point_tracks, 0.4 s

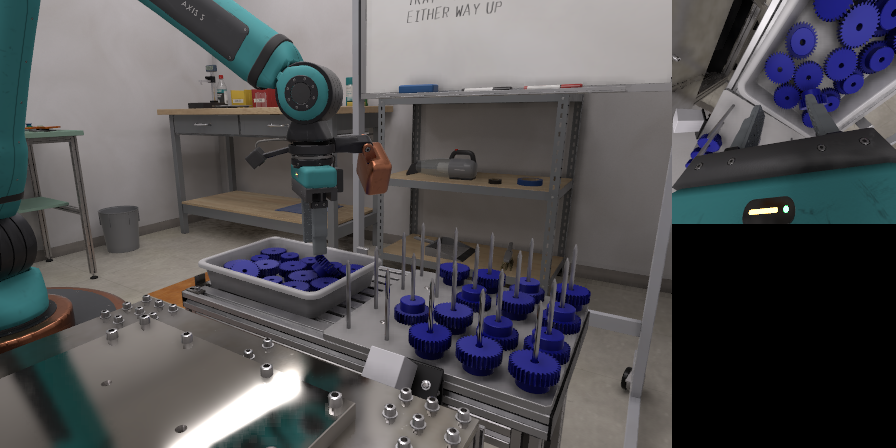R -34 26 717, 2 97 25, -27 -24 93, 58. Camera 300, -1 -97 -25
0: (311.2, 163.7, 0.686)
1: (319.4, 246.6, 0.680)
2: (308.0, 233.2, 0.753)

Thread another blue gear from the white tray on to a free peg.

0: (289.9, 173.2, 0.682)
1: (300.0, 256.5, 0.677)
2: (286.3, 242.4, 0.748)
